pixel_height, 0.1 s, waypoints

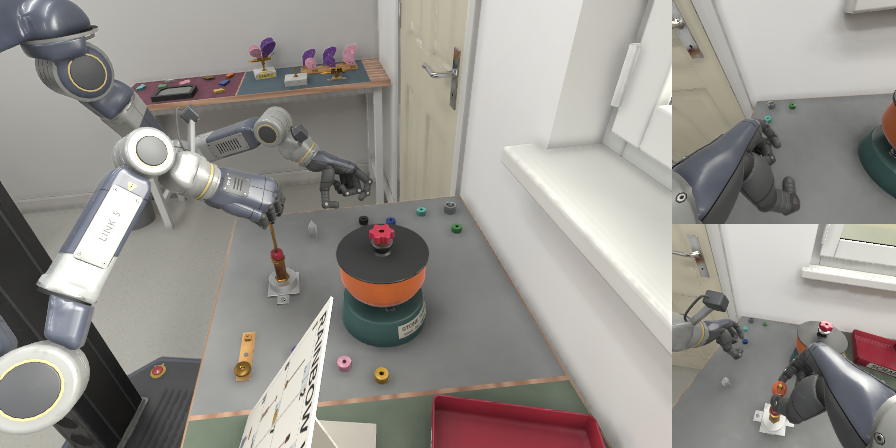R -155 396 603, 7 87 49, 99 -1 -13, 10, tips 16 27 124, 15 61 126, 6 45 64, -10 42 57, -21 41 52. L -11 492 749, 19 87 -46, -92 0 -39, 29, tips 16 -16 107, 16 -77 108, 6 -43 74, -10 -40 66, -21 -39 60. Base. Camera 585, -5 58 81, 100 8 0

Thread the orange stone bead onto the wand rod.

R274237128502501501490t500507499i501493498m500500500r500500500l500500499 L349205093500500500501t500500501i500500500m500500500r500500499l500500500 B501500500
